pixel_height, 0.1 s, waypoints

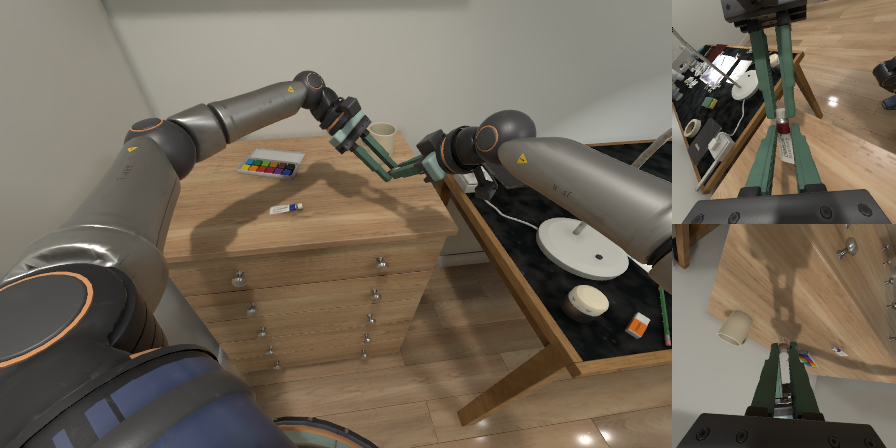R 131 333 479, -37 66 65, -70 26 -67, 13. L 114 351 502, 73 63 -27, -60 39 -70, 18. Camera 478, 0 71 70, 100 0 0

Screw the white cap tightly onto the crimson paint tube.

R399169146500500500513 L388170127499500500498
